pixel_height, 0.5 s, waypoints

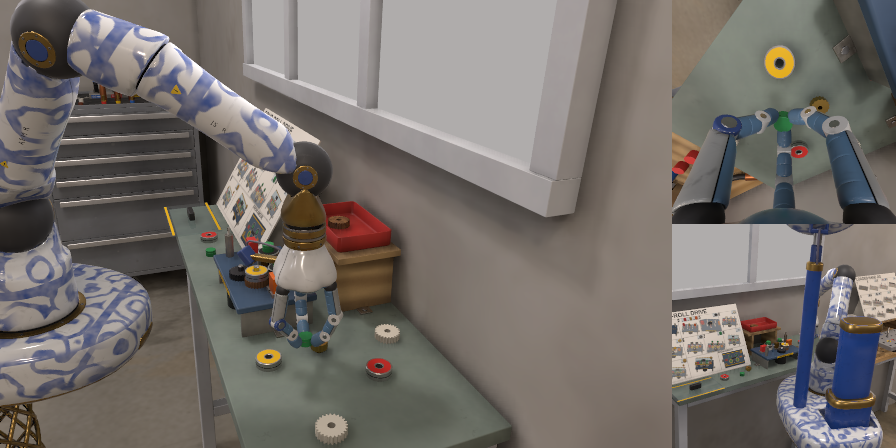R -36 439 659, 0 100 0, 75 0 67, 15, tips 0 -16 146, 12 7 146, -14 8 146. Base. Camera 502, 1 37 93, 100 -2 0

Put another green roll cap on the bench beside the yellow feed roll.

R307362018499490499485t500507497i491495495m510493495 B500500500
